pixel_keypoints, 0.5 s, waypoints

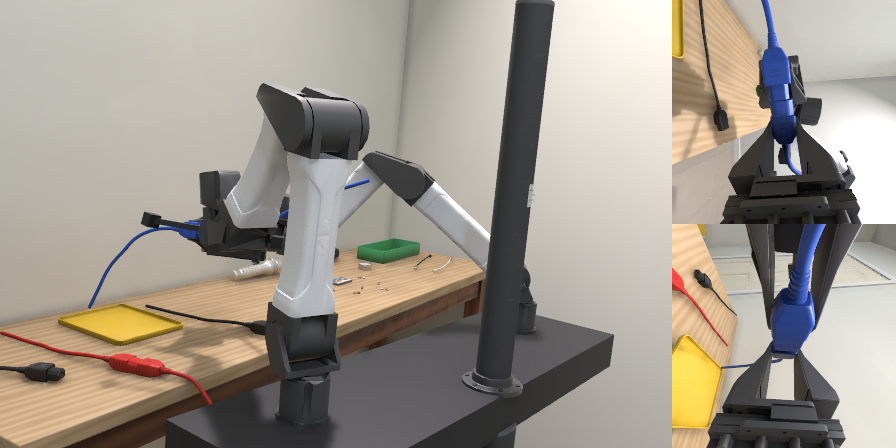R -257 12 1284, -83 -9 -56, 8 -100 3, 29. L -200 15 1255, 11 3 99, 11 -99 2, 29. Camera 439, 7 -99 -15

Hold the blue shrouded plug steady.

R418516499360525497361493497 L366510499387496500385528500
